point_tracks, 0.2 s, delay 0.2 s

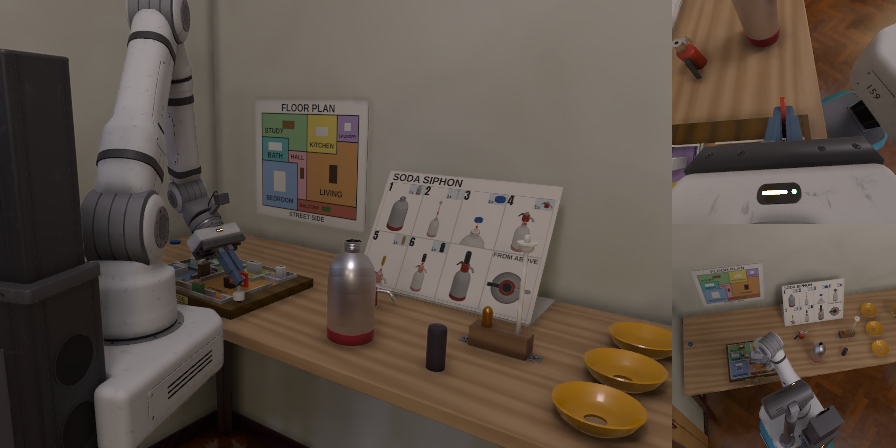R -199 111 1111, 56 79 -26, -59 16 -79, 5. Base. Camera 422, 2 -98 -21
0: (210.2, 230.9, 1.142)
1: (243.3, 275.5, 1.120)
2: (234.4, 278.3, 1.101)
base: (0.000, 0.000, 0.000)

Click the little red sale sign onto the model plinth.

0: (210.7, 233.1, 1.143)
1: (242.9, 278.0, 1.119)
2: (235.8, 280.3, 1.104)
